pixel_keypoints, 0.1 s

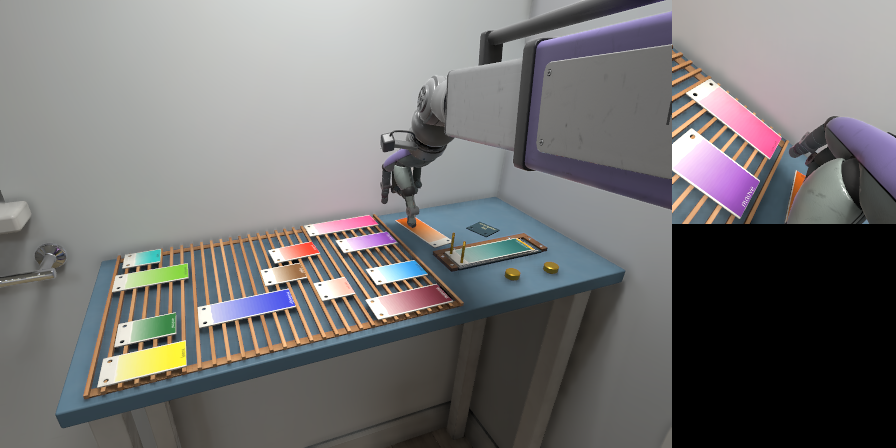R 114 -29 768, 3 92 39, -33 -36 87, 63, tips 16 -9 122, 15 103 119, 7 36 86, -9 31 78, -18 32 70. Base. Camera 396, -1 -89 -45

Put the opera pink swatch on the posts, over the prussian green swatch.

R532384528543489523524466527t499500500i500500500m500500500r500500500l500500501 B500500500
